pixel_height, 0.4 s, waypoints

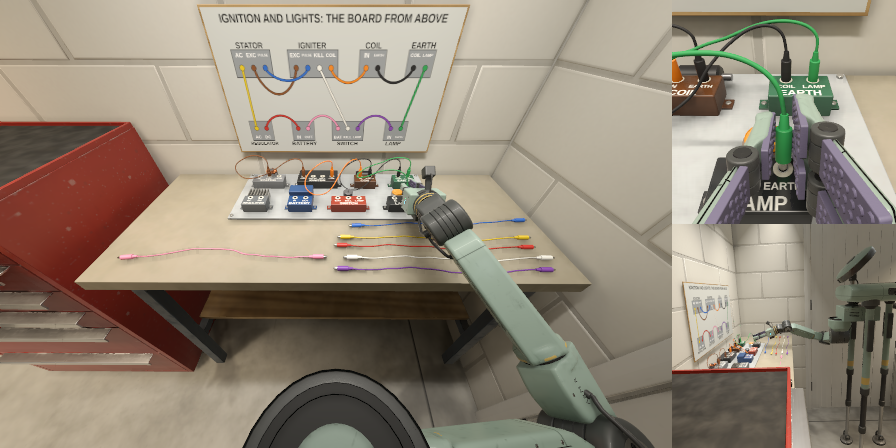R 209 366 546, 0 31 95, 100 0 -1, 11. Base. Head 0 43. Camera 441, 0 68 73, 100 0 0

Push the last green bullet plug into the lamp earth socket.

R407189074485500500490 B500500500 E501500
